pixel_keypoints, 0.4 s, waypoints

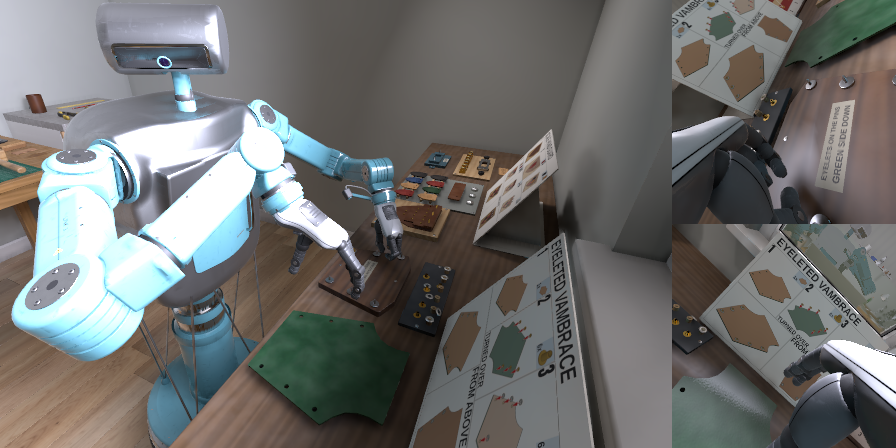R -19 88 592, -1 88 48, 90 21 -37, 96, tips 15 -12 123, 21 106 124, 4 106 125. L 131 84 944, -2 87 49, -39 -46 80, 6, tips 18 -32 107, 18 -62 108, 7 -43 74. Base. Camera 569, 1 -87 -49

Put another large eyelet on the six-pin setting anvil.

R487481500458564500520592500t500500500 L595505452585562455591571454t500501500i500500500m500500500 B500500500
